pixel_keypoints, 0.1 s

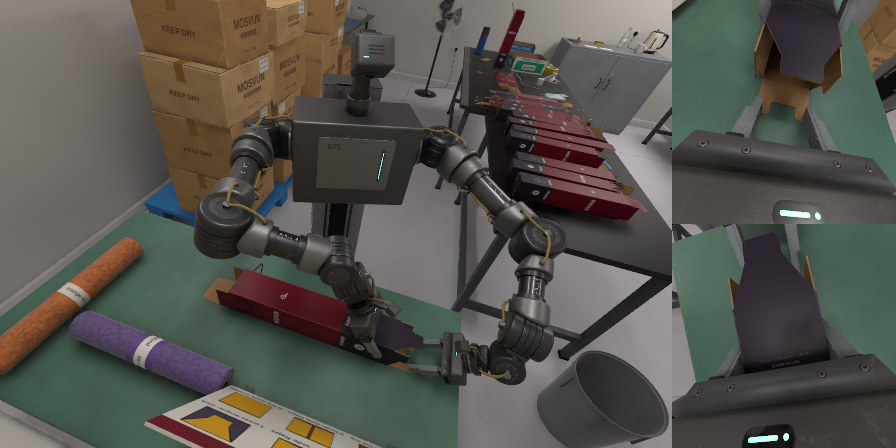R 114 288 793, 40 77 49, -32 62 -72, 85. L 203 337 796, -85 15 50, 31 -63 71, 56. Base. Camera 786, 9 -73 -68

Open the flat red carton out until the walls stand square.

R526618494547638491539689497 L638698483587677483586719479 B500500500
